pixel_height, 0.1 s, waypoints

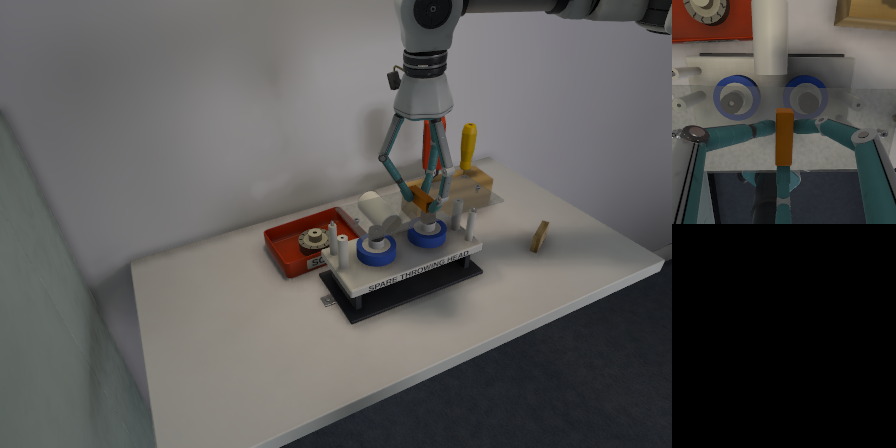R 121 401 637, 3 100 0, 100 -3 -8, 33, tips 0 -15 200, 13 8 201, -34 19 199. Base. Camera 586, -3 58 81, 100 4 0

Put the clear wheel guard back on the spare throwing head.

R402196173501500499485t500510497i491490496m506495499 B500500500
